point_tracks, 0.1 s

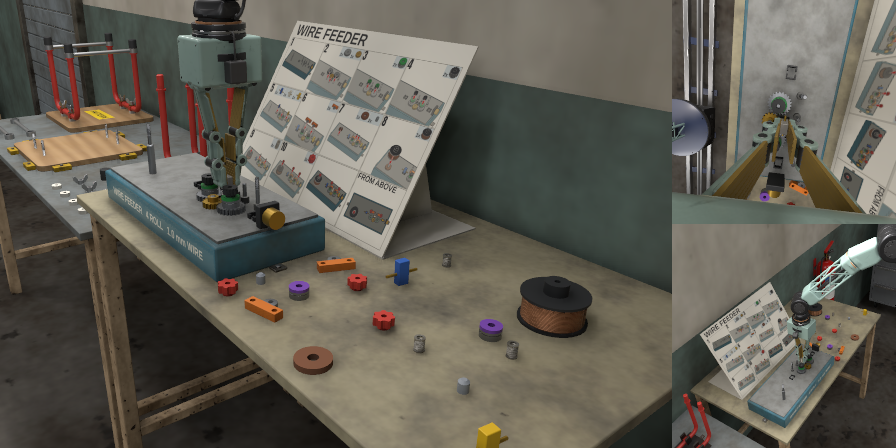R -198 -92 1164, -1 93 38, 79 -22 57, 12. Base. Camera 1308, 1 -92 -38
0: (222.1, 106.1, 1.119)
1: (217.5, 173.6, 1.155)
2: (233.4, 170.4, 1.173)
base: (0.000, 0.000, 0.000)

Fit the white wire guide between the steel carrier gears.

0: (222.2, 110.6, 1.122)
1: (220.8, 177.1, 1.161)
2: (230.7, 175.1, 1.173)
